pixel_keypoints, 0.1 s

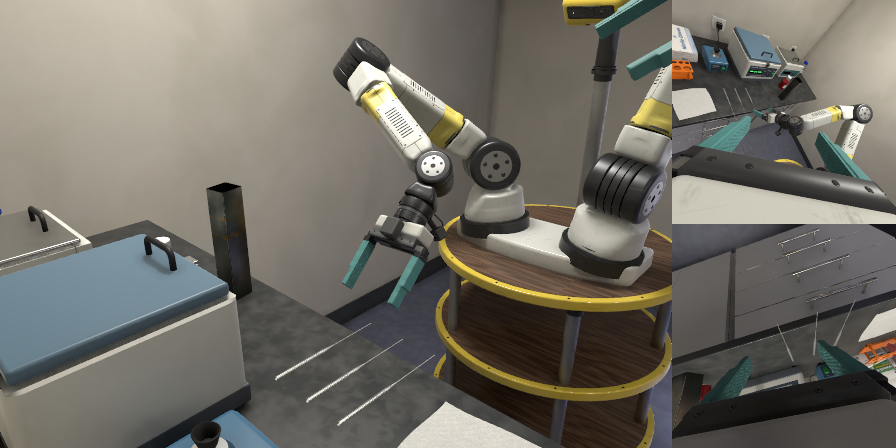R 66 124 986, -49 85 -20, 66 21 -73, 110. L 415 -257 768, -78 45 43, -3 -72 69, 110. Camera 556, -3 -93 -37

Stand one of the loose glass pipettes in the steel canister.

R566517500512581499562616503 L864158500
